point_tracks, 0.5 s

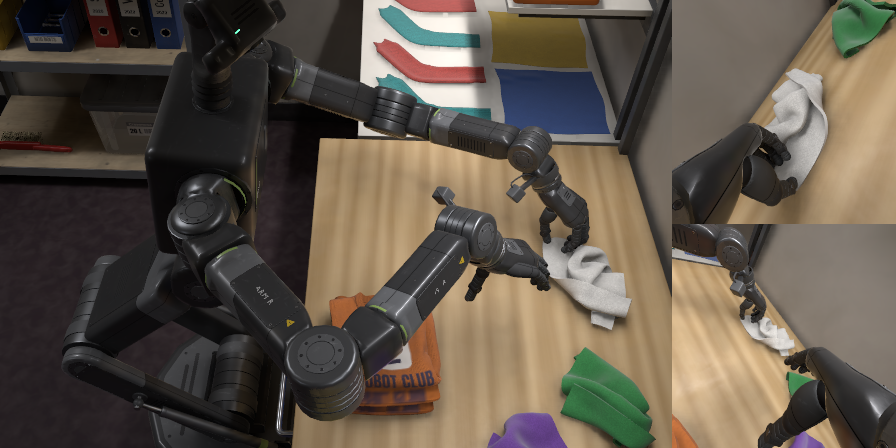R 281 103 1304, 0 67 74, 93 -28 25, 96, tips 15 -12 123, 21 106 124, 4 106 125, -13 108 121, -28 104 102. L 457 38 1586, 1 68 73, -84 -39 37, 24, tips 15 -27 124, 21 -66 125, 4 -66 125, -13 -65 122, -28 -68 109. Base. Camera 2009, 0 -68 -74
0: (512.5, 237.0, 1.215)
1: (470.3, 294.1, 1.289)
2: (530.0, 273.6, 1.318)
3: (0.015, -0.012, 0.123)
4: (0.021, 0.106, 0.124)
5: (0.004, 0.106, 0.125)
6: (-0.013, 0.108, 0.121)
7: (-0.028, 0.104, 0.102)
10: (569.1, 200.5, 1.498)
11: (546.3, 237.1, 1.594)
12: (566.7, 245.6, 1.578)
13: (0.015, -0.027, 0.124)
14: (0.021, -0.066, 0.125)
15: (0.004, -0.066, 0.125)
16: (-0.013, -0.065, 0.122)
17: (-0.028, -0.068, 0.109)
base: (0.000, 0.000, 0.000)

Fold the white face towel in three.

0: (512.6, 236.9, 1.215)
1: (470.4, 294.1, 1.289)
2: (530.1, 273.6, 1.318)
3: (0.016, -0.013, 0.122)
5: (0.004, 0.107, 0.125)
6: (-0.012, 0.108, 0.121)
7: (-0.028, 0.105, 0.102)
10: (570.5, 202.6, 1.500)
11: (551.1, 240.5, 1.593)
12: (564.1, 246.0, 1.583)
13: (0.015, -0.035, 0.125)
14: (0.021, -0.057, 0.125)
15: (0.004, -0.058, 0.125)
16: (-0.013, -0.054, 0.121)
17: (-0.027, -0.058, 0.109)
